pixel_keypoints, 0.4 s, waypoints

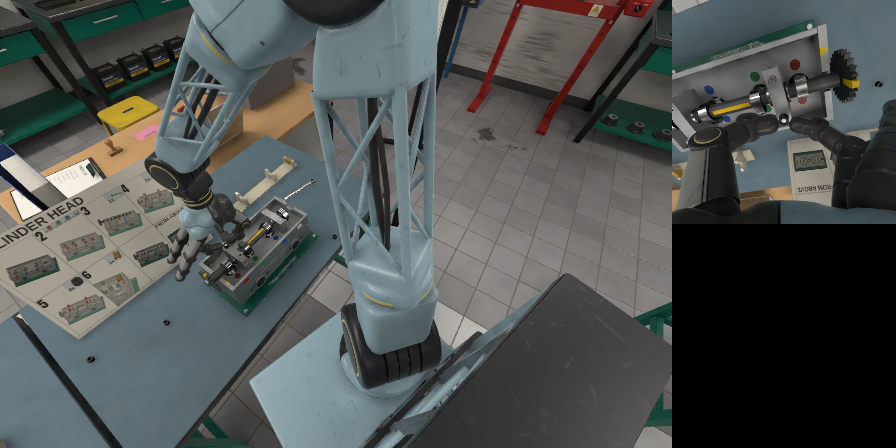R -290 54 749, 0 60 80, -80 48 -36, 12, tips 0 -18 158, 30 124 157, 0 17 160, -30 125 157. Base. Camera 780, 0 -61 -79

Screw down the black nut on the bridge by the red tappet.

R373487500393527497386532503t500503499i500500500m500496499r500500500
